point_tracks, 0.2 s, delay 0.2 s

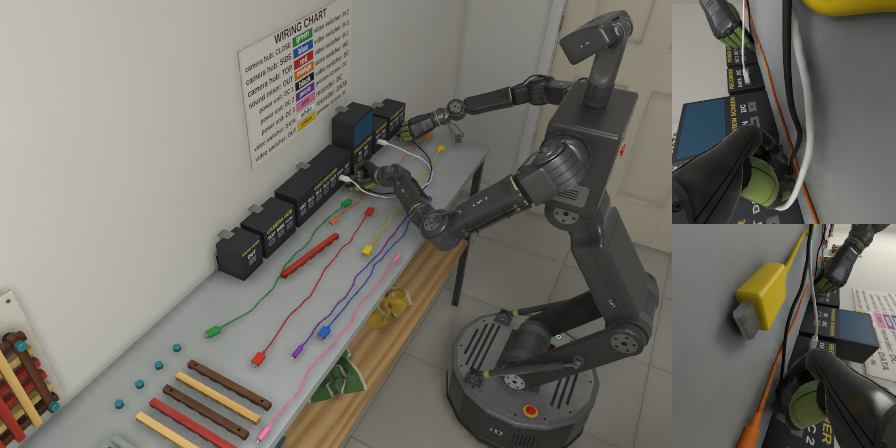R 254 -332 2124, -61 9 79, -67 48 -58, 10, tips 15 29 124, 15 64 125, 7 43 74, -10 40 66, -21 39 60. L 57 -129 1872, -81 34 48, -19 61 -77, 13, tips 14 -27 124, 15 -66 125, 7 -44 74, -10 -40 66, -21 -39 59. Base. Camera 1911, -1 -78 -62
0: (425.3, 128.2, 2.030)
1: (404.2, 133.9, 2.133)
2: (399.6, 136.9, 2.116)
3: (0.015, 0.029, 0.124)
4: (0.015, 0.064, 0.125)
5: (0.007, 0.043, 0.074)
6: (-0.010, 0.040, 0.066)
7: (-0.021, 0.039, 0.060)
10: (382.5, 170.4, 1.815)
11: (351.2, 187.1, 1.860)
12: (352.8, 181.7, 1.885)
13: (0.014, -0.027, 0.124)
14: (0.015, -0.066, 0.125)
15: (0.007, -0.044, 0.074)
16: (-0.010, -0.040, 0.066)
17: (-0.021, -0.039, 0.059)
base: (0.000, 0.000, 0.000)

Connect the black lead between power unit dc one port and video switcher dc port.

0: (425.2, 128.5, 2.030)
1: (403.5, 134.6, 2.131)
2: (400.1, 136.8, 2.118)
3: (0.015, 0.035, 0.124)
4: (0.016, 0.058, 0.126)
5: (0.007, 0.043, 0.073)
10: (382.5, 170.5, 1.815)
11: (351.4, 186.5, 1.863)
12: (352.6, 182.3, 1.882)
13: (0.015, -0.032, 0.124)
14: (0.016, -0.060, 0.126)
15: (0.007, -0.044, 0.073)
